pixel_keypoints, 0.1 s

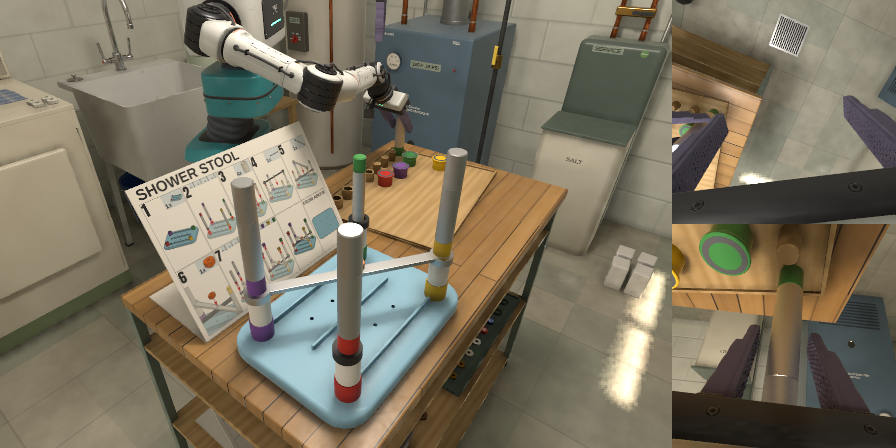R 209 -315 1402, 44 36 83, -75 -37 55, 53. L 148 -636 1465, 1 83 55, 14 -55 82, 128. Base. Camera 618, 0 -83 -55

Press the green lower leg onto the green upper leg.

R551320502573357502555349502 L545157500 B500500500
